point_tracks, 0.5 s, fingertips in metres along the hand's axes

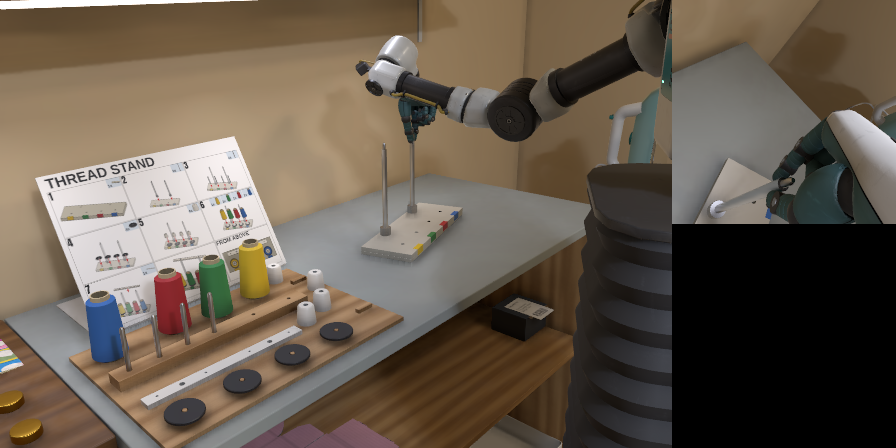R 185 -213 1465, 4 94 34, 54 -31 78, 0, tips 14 36 124, 16 57 125, 7 45 63, -10 43 56, -22 41 51. Base. Camera 523, -5 -94 -34
0: (411.5, 84.8, 1.424)
1: (409.6, 136.0, 1.457)
2: (413.2, 134.4, 1.473)
3 thumb: (0.014, 0.036, 0.124)
4 index: (0.016, 0.057, 0.125)
5 middle: (0.007, 0.045, 0.063)
6 ring: (-0.010, 0.043, 0.056)
7 little: (-0.022, 0.041, 0.051)
base: (0.000, 0.000, 0.000)

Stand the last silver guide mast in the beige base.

0: (411.3, 85.8, 1.425)
1: (409.5, 136.9, 1.458)
2: (413.5, 135.3, 1.473)
3 thumb: (0.018, 0.047, 0.121)
4 index: (0.017, 0.048, 0.122)
6 ring: (-0.011, 0.043, 0.056)
7 little: (-0.021, 0.041, 0.051)
